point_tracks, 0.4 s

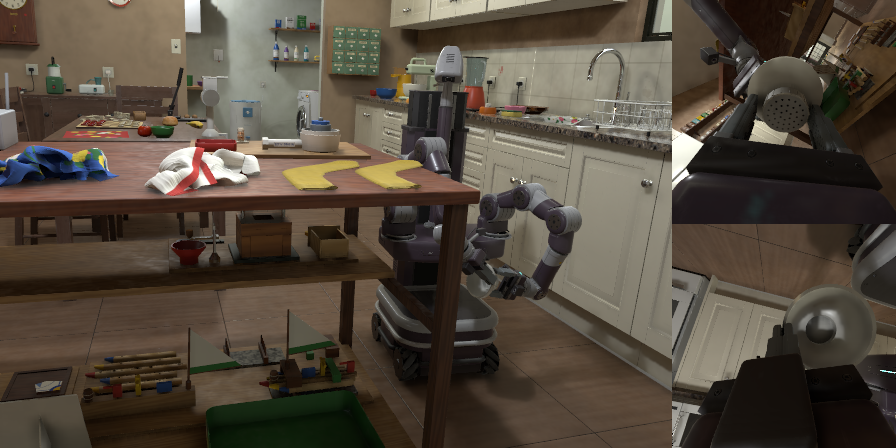R 491 176 1790, 69 66 30, -48 10 87, 3. L 514 190 1865, -85 -16 -50, -37 86 34, 71. Base. Camera 1091, 4 -97 -26
0: (466.3, 254.3, 1.753)
1: (492.4, 278.4, 1.779)
2: (487.1, 278.5, 1.800)
10: (515.1, 284.4, 1.925)
11: (483.9, 291.7, 1.880)
12: (496.6, 269.0, 1.849)
base: (0.000, 0.000, 0.000)

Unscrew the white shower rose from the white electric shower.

0: (466.4, 254.3, 1.753)
1: (492.1, 278.4, 1.781)
2: (487.5, 278.5, 1.798)
10: (515.0, 284.5, 1.926)
11: (485.5, 288.9, 1.877)
12: (495.0, 272.1, 1.854)
